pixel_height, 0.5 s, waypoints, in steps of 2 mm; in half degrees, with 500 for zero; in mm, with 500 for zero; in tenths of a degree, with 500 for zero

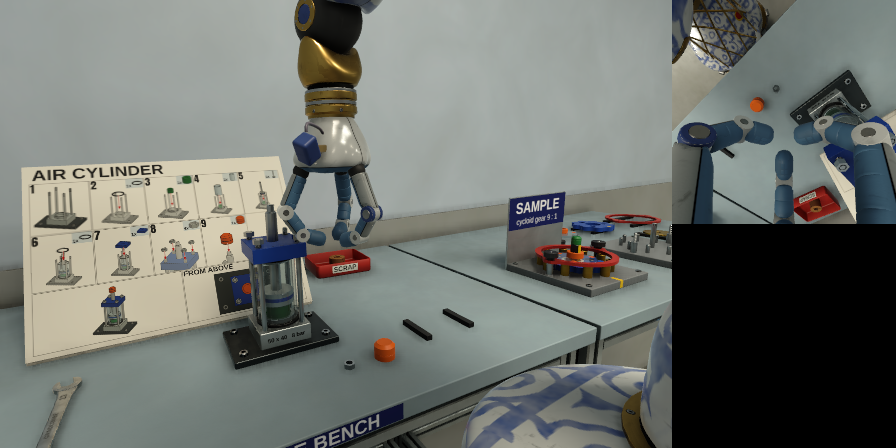R -5 114 448, -1 100 0, -70 -1 71, 23, tips 0 -20 132, 17 9 132, -17 10 132. Base. Camera 1126, -1 20 98, 100 4 0

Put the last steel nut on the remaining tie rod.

R347345440500521499501i500500500m500500500 B500500500
